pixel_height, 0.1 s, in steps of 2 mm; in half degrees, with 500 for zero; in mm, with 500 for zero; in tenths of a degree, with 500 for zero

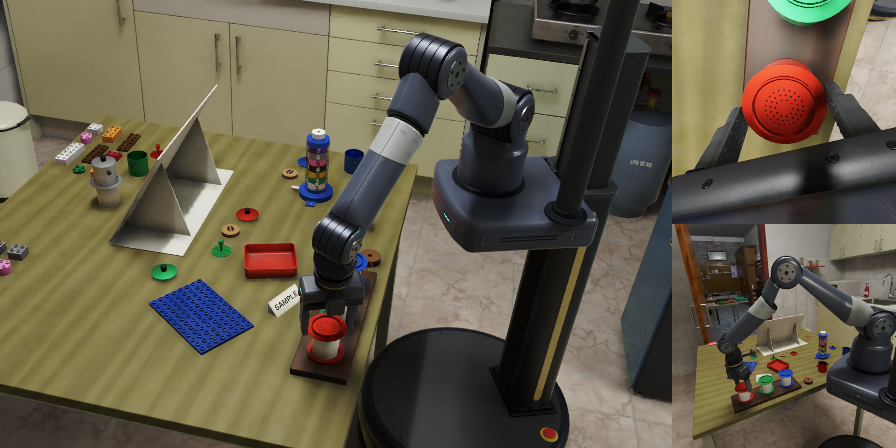R 35 946 1038, -4 99 14, 97 0 23, 76. Base. Camera 1813, 3 57 82, 100 -5 0

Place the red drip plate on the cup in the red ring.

R326324434500500500516 B500500500
